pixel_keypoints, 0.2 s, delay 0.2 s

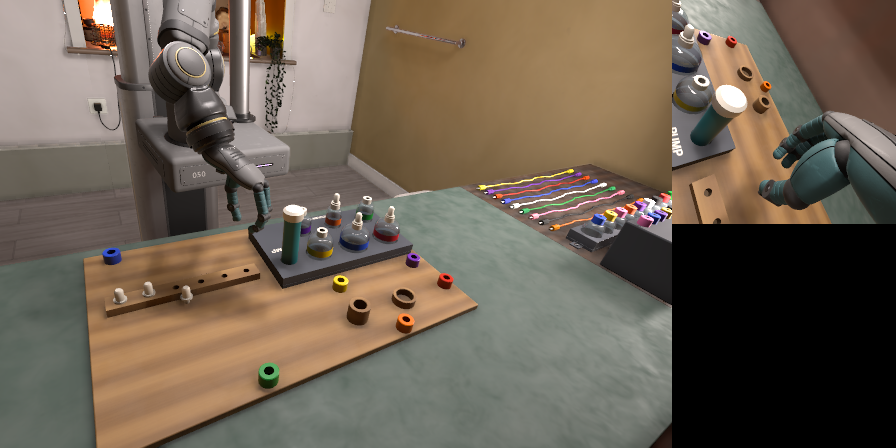R -135 -7 561, -13 85 51, 86 36 -37, 25, tips 13 21 104, 18 58 105, 4 58 105. Base. Camera 1177, 13 -85 -51

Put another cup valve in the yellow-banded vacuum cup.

R347457473343554481363576469t500500500i500499500m500500500 B500500500
